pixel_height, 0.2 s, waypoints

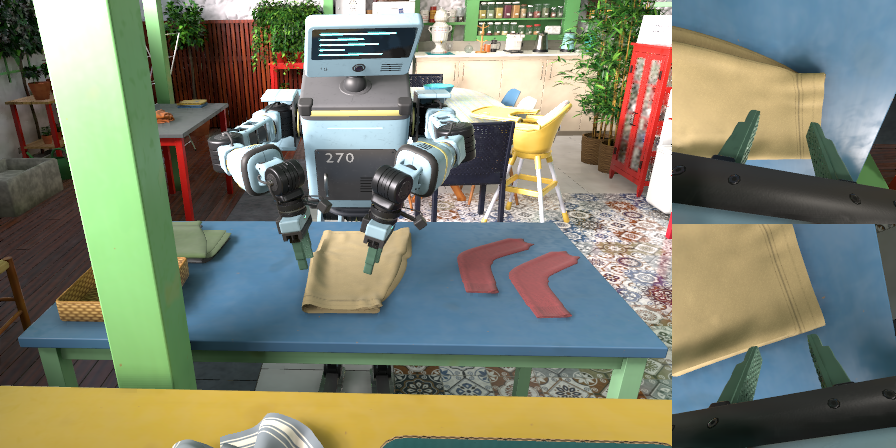R -82 549 1112, 19 98 -4, -16 0 -99, 52. L 78 558 1100, -20 98 7, -34 0 -94, 53. Base. Camera 663, -1 38 92, 100 2 0

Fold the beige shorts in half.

R309276075499491498500 L367279068501476504500 B500500500
